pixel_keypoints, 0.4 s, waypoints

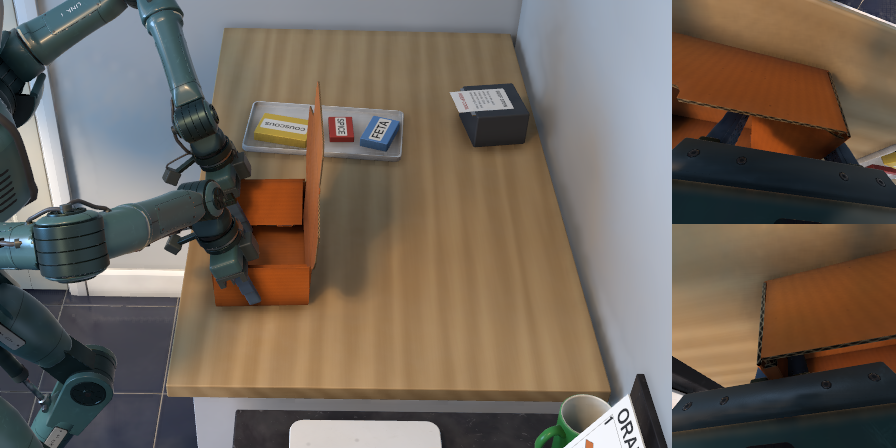R -138 114 1678, 34 72 61, -6 -63 78, 9. L -163 -23 1817, 34 71 61, -5 -64 77, 80. Base. Camera 1187, 3 -77 -64

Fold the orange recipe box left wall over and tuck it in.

R387525501417608502417595498 L382405500410457498410503503 B500500500
